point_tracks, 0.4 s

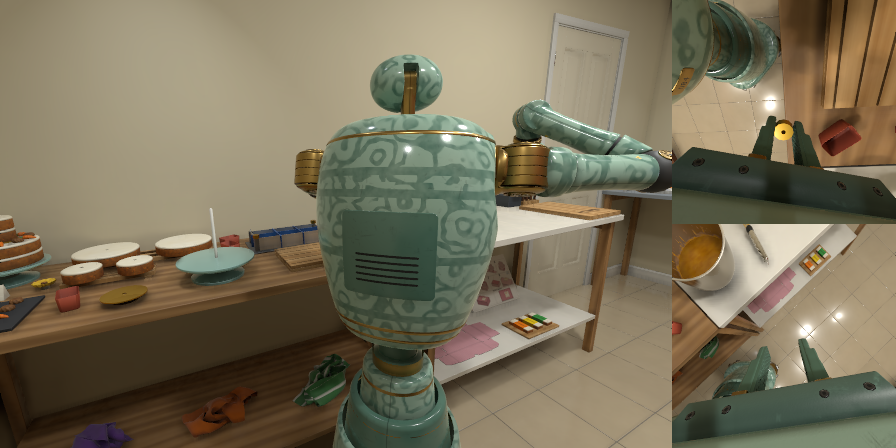R 563 -123 967, 15 80 58, 99 -9 -13, 40. L 184 24 1046, 3 98 22, -15 -21 97, 23. Base. Camera 1222, -3 -97 -22
0: (524.4, 146.8, 0.898)
1: (506.5, 184.5, 0.971)
2: (527.3, 182.3, 0.963)
10: (390.1, 194.6, 1.020)
11: (387.9, 228.8, 1.066)
12: (392.0, 231.8, 1.025)
base: (0.000, 0.000, 0.000)

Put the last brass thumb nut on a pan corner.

10: (365.6, 192.6, 1.056)
11: (363.2, 227.0, 1.086)
12: (368.6, 227.5, 1.077)
